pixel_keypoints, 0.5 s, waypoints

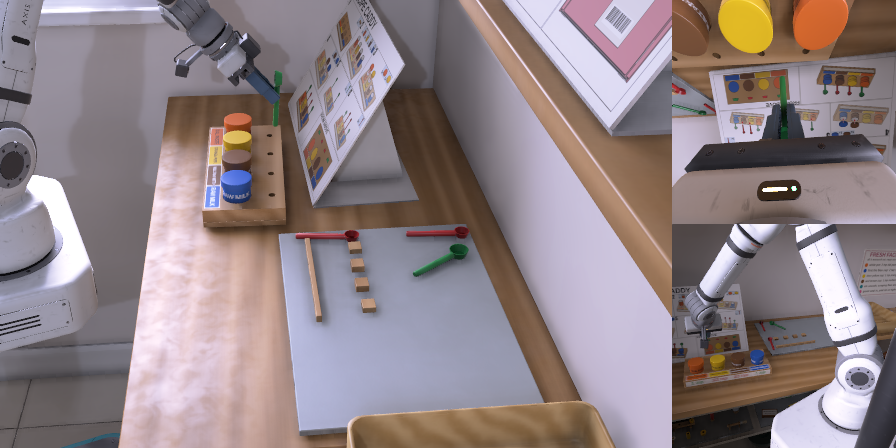R -118 -239 1566, 64 60 48, -12 -53 84, 8. Camera 1626, 1 -83 -55

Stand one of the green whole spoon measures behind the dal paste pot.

R380246532428311530428305525
